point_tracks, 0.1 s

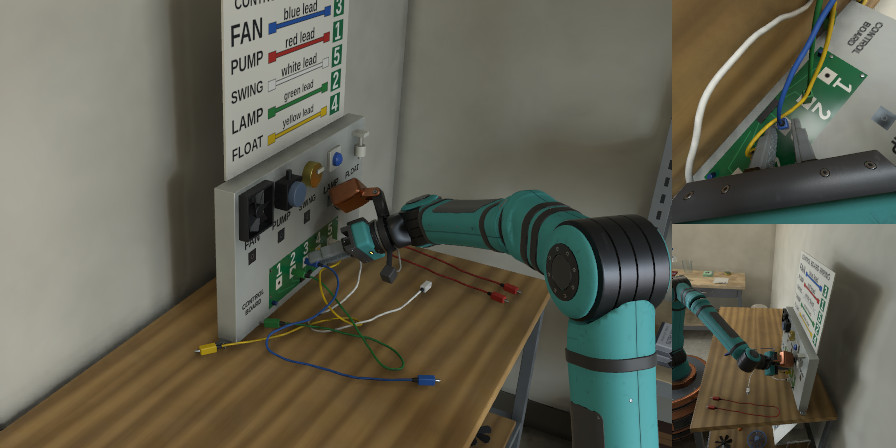R -36 67 1516, -91 33 25, -34 -26 -90, 21. Base. Camera 778, 4 -90 -43
0: (373.9, 237.7, 1.486)
1: (320.4, 259.9, 1.535)
2: (312.7, 255.2, 1.497)
base: (0.000, 0.000, 0.000)

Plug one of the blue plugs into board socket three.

0: (374.1, 237.8, 1.486)
1: (321.1, 260.3, 1.537)
2: (312.4, 255.0, 1.495)
